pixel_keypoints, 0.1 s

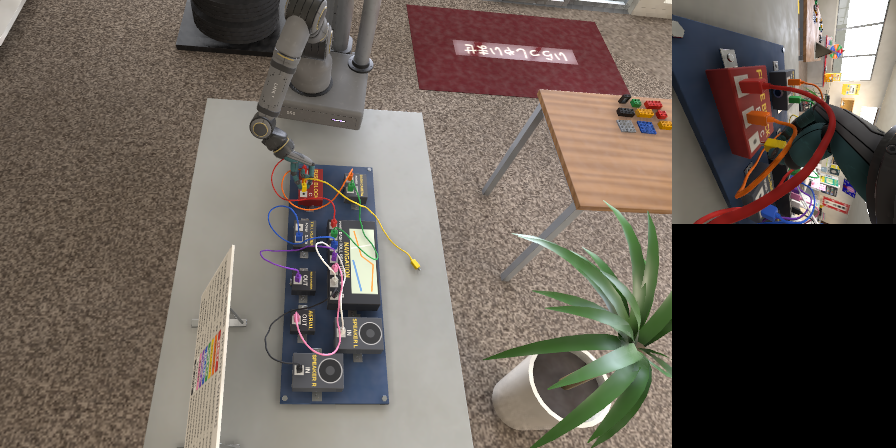R -94 -114 1346, 3 93 37, 98 -11 19, 3, tips 14 28 104, 14 50 105, 5 38 52. Base. Camera 1184, 11 -51 -85

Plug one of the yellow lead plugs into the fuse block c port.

R465382502466442502470442500t501511497i502489496m500500500
